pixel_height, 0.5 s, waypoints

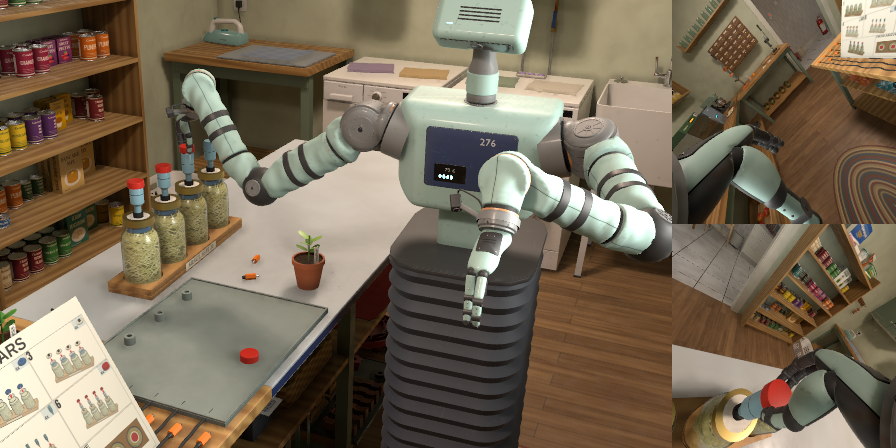R -373 615 1961, 2 100 2, -47 -1 88, 33, tips 14 16 105, 18 62 105, 4 62 105. L 228 580 1072, 0 100 0, 34 0 94, 81, tips 13 10 103, 18 -89 104, 3 -90 105. Base. Camera 901, 1 39 92, 100 -2 0

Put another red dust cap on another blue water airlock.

R186151273500500500485t500508499i499495499m500498499 L476303322500500500500 B500500500
